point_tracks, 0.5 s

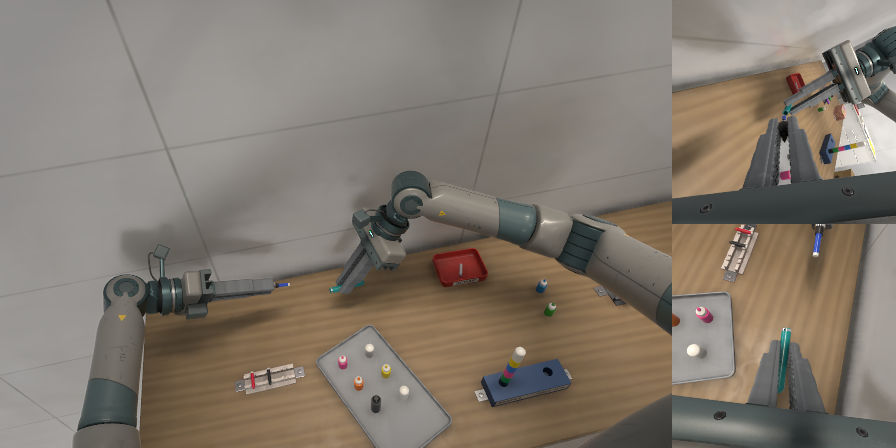R 19 129 1008, -46 71 53, -34 -70 63, 11. L -141 126 950, 89 -3 45, 40 -43 -81, 11. Base. Camera 928, -4 -66 -75
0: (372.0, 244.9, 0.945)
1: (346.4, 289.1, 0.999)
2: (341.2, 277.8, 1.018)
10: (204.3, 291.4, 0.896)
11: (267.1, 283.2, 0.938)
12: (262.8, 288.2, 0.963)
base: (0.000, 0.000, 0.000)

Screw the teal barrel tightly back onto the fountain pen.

0: (350.1, 241.2, 0.946)
1: (314.2, 282.2, 0.985)
2: (311.2, 274.9, 0.998)
10: (204.4, 291.3, 0.896)
11: (266.4, 284.0, 0.942)
12: (263.6, 287.2, 0.958)
